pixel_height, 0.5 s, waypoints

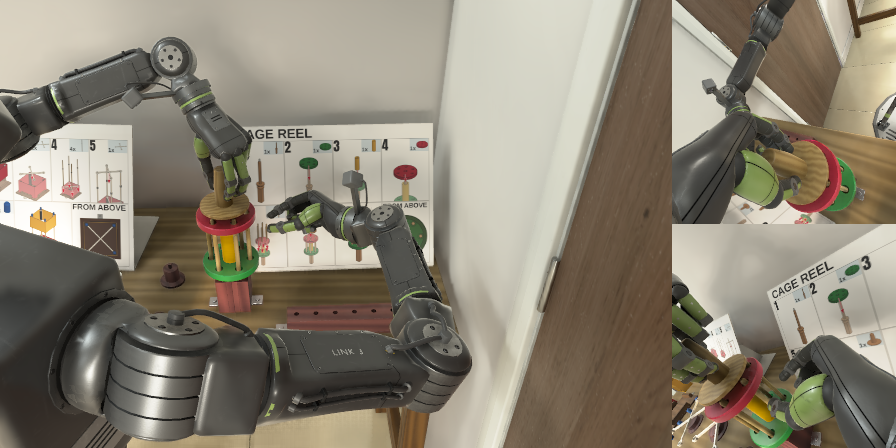R -104 639 861, -94 34 -6, -6 1 100, 13, tips 15 28 124, 15 68 126, 6 44 74, -10 40 66, -22 39 60. L -189 564 855, -1 100 0, -78 -1 63, 27, tips 16 -25 124, 24 -67 125, 6 -68 125, -10 -40 58, -22 -42 52. Base. Camera 836, 1 60 80, 100 -1 0

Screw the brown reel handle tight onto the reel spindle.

R273219198500500500501t500500500i501500500m500500500l500500500 L221186272502391499510t499505500i500496500m500495500r500500505l500502503 B500500500
